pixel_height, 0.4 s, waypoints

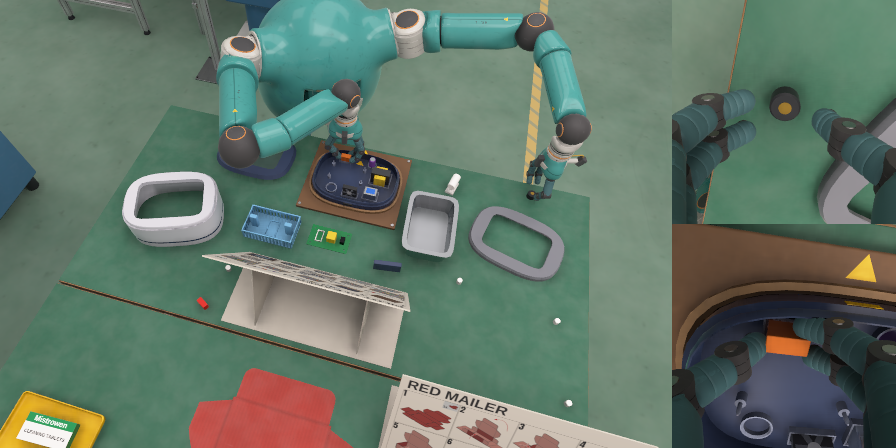R 31 1060 871, 1 100 0, 100 -1 -9, 19, tips 0 -19 145, 12 14 146, -12 20 146. L 555 1057 757, 0 100 0, -2 0 -100, 37, tips 0 27 146, 12 -27 146, -12 -26 147. Base. Camera 1100, 0 86 52, 100 0 0

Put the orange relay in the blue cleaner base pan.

R345155040500500500506t500496500i500503500m500504500 L533191025499500501485t500491500i500507500m500508500
